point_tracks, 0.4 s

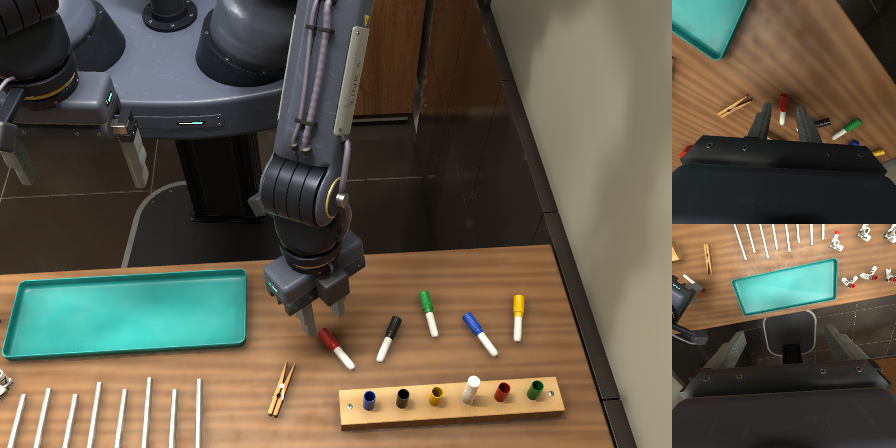R -267 -54 718, 0 60 80, -100 -3 2, 110. L -17 115 855, 8 68 73, 79 -49 37, 34. Camera 809, 0 -60 -80
0: (43.1, 85.3, 0.621)
1: (143.3, 173.1, 0.716)
2: (21.0, 170.1, 0.719)
10: (312.0, 252.9, 0.767)
11: (338.7, 303.0, 0.865)
12: (304.3, 326.2, 0.845)

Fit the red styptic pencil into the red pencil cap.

0: (43.3, 85.4, 0.621)
1: (143.5, 173.2, 0.716)
2: (21.2, 170.3, 0.719)
10: (314.4, 266.4, 0.786)
11: (340.2, 313.0, 0.884)
12: (306.9, 336.4, 0.864)
